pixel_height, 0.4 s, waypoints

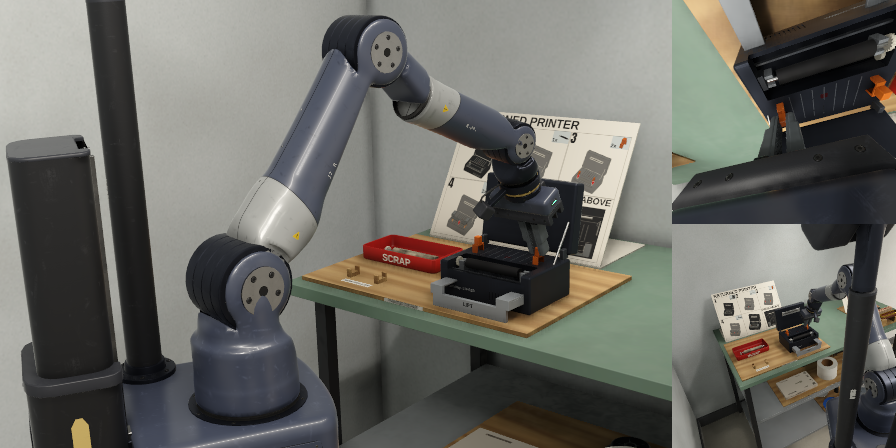R 327 497 1620, 28 91 31, -73 -1 68, 9. Base. Camera 608, -1 26 97, 100 5 0

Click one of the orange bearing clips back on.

R527246119500500500491 B500500500
